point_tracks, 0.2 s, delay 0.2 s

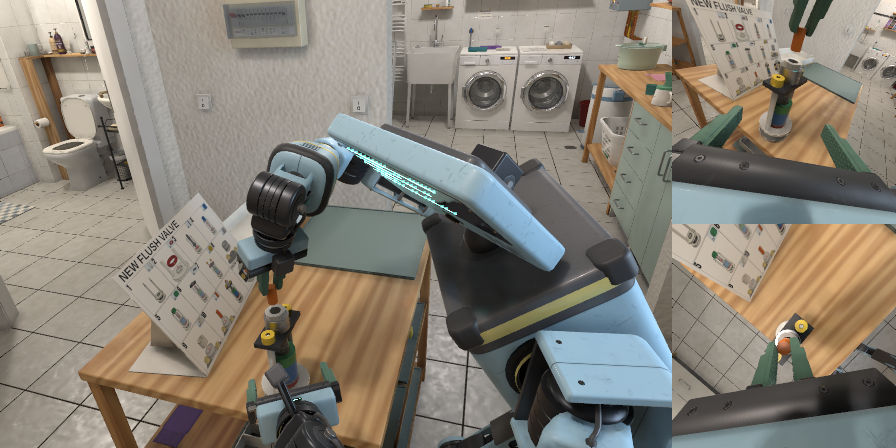R -120 111 815, -14 71 68, 82 -30 49, 19. L -78 258 740, -22 -15 96, 96 -18 19, 110. Base. Camera 1553, -6 -88 -47
0: (272.8, 238.5, 0.733)
1: (260.2, 287.7, 0.806)
2: (278.9, 279.9, 0.824)
10: (298.4, 419.8, 0.624)
11: (326.1, 368.6, 0.752)
12: (249.0, 387.9, 0.727)
base: (0.000, 0.000, 0.000)

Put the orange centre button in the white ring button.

0: (273.8, 239.8, 0.734)
1: (263.7, 287.8, 0.809)
2: (277.4, 282.1, 0.823)
10: (298.4, 419.9, 0.624)
11: (326.1, 368.7, 0.752)
12: (249.0, 388.0, 0.727)
